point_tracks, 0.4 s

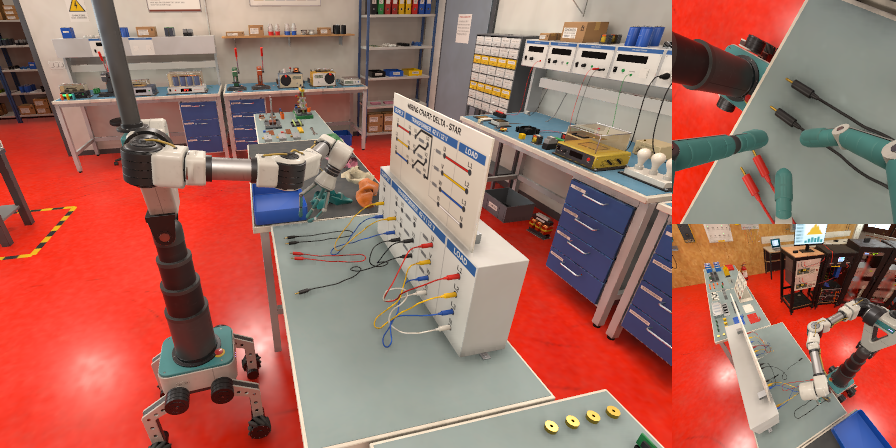R -120 -29 1526, -49 82 31, 84 35 41, 32, tips 0 -22 199, 19 11 199, -20 11 199. Base. Camera 1619, -1 -88 -48
0: (319.4, 190.7, 1.489)
1: (299.6, 213.5, 1.515)
2: (310.9, 218.1, 1.536)
3: (0.000, -0.022, 0.199)
4: (0.019, 0.011, 0.199)
5: (-0.020, 0.011, 0.199)
base: (0.000, 0.000, 0.000)

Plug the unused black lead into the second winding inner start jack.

0: (312.3, 207.2, 1.515)
1: (290.9, 227.8, 1.535)
2: (300.5, 232.8, 1.556)
3: (0.000, -0.020, 0.199)
4: (0.018, 0.010, 0.200)
5: (-0.018, 0.010, 0.200)
